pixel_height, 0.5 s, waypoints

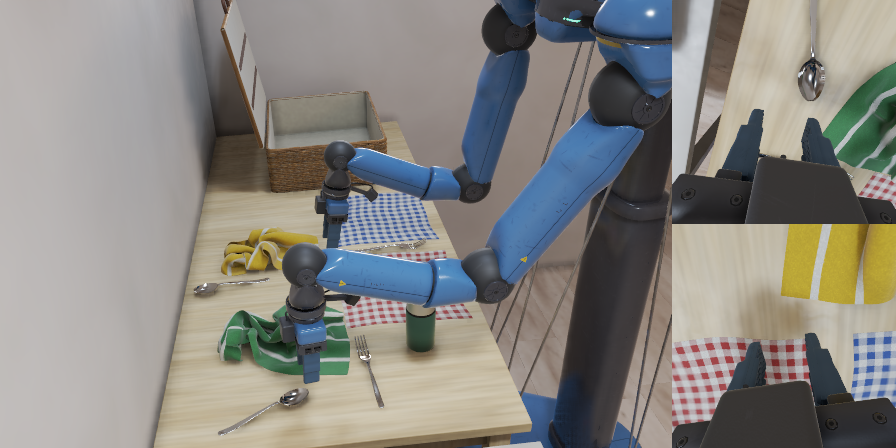R -64 834 1312, -16 99 -3, -20 0 98, 41. L -99 810 843, -6 100 -2, -26 0 96, 40. Base. Camera 926, -3 52 86, 100 6 0

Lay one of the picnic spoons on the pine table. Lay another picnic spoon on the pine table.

R254255079492494532499 L274382076497483510500 B500500500
